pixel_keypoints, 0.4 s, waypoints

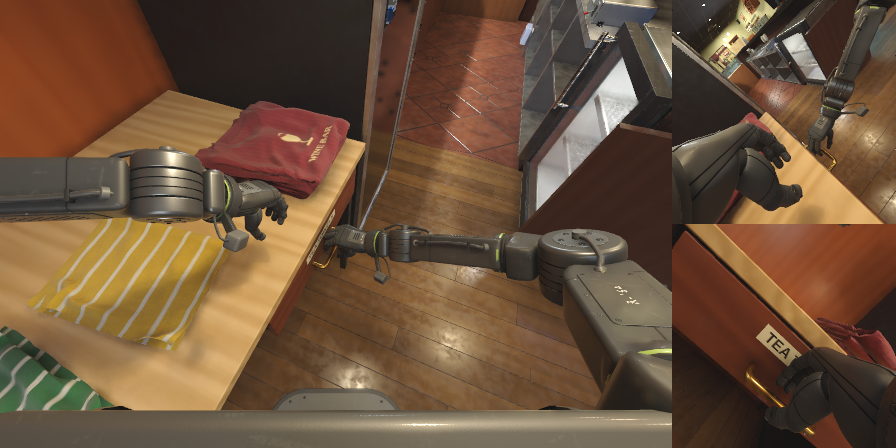R -5 72 741, -40 39 83, -83 -54 -15, 27, tips 13 20 105, 18 59 106, 3 59 106, -11 59 102, -24 61 92. L -114 5 486, 0 58 82, -56 68 -48, 29, tips 12 -18 104, 17 -60 105, 3 -60 105, -11 -60 102, -23 -62 92. Base. Head 0 54. Camera 1329, 0 -58 -81

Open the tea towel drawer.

R515518516501547513489535516t499499500i500499500m500499500r500500500l500500500 L417428498423518496444486501t500500500i500500500m500502500r500502500l500500500 B500500500 E497496
